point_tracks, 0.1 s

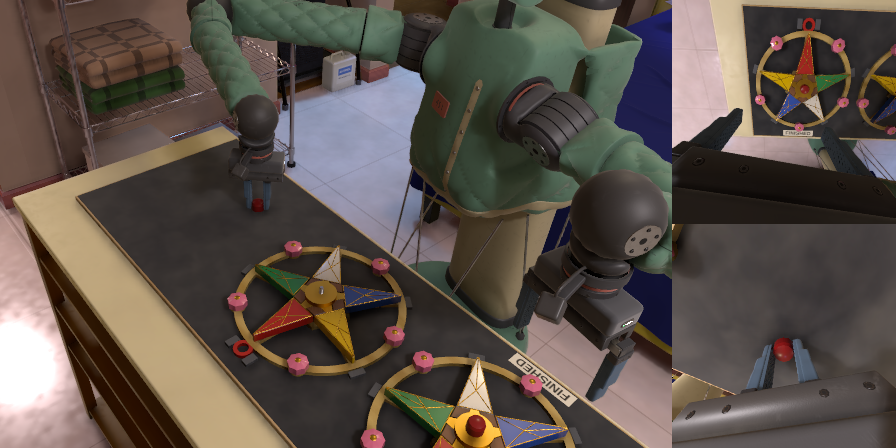R -169 -47 1341, -6 78 63, -100 -8 1, 26. L 264 152 738, -6 78 63, -49 -57 66, 110. Camera 842, 6 -78 -63
0: (255.8, 154.4, 1.265)
1: (267.6, 202.1, 1.340)
2: (246.3, 200.4, 1.341)
10: (588.6, 278.3, 0.663)
11: (519.4, 314.8, 0.781)
12: (599.5, 391.9, 0.695)

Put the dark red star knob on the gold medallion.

0: (255.5, 149.1, 1.257)
1: (265.7, 197.4, 1.332)
2: (247.8, 195.9, 1.333)
10: (588.5, 278.3, 0.663)
11: (519.3, 314.7, 0.781)
12: (599.2, 391.8, 0.695)
